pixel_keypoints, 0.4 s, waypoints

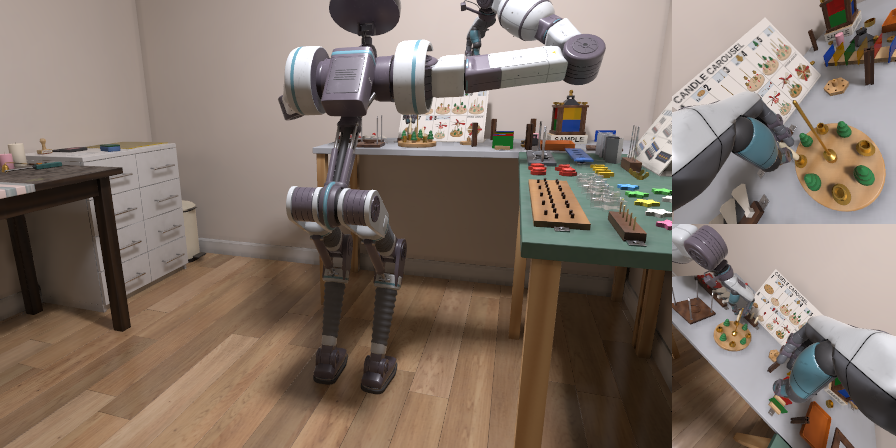R 542 -636 1863, 2 96 26, 4 -26 96, 30, tips 21 33 153, 34 83 155, 9 83 154. L 345 -488 2219, 8 95 29, -80 24 -56, 0, tips 22 -46 153, 34 -68 155, 9 -66 154. Base. Camera 1032, -2 -97 -26

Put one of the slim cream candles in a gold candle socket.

R638209500638257497635258503t500499500i500500500 L570306502571346501574345501t501495499i499505498m500501499 B500500500
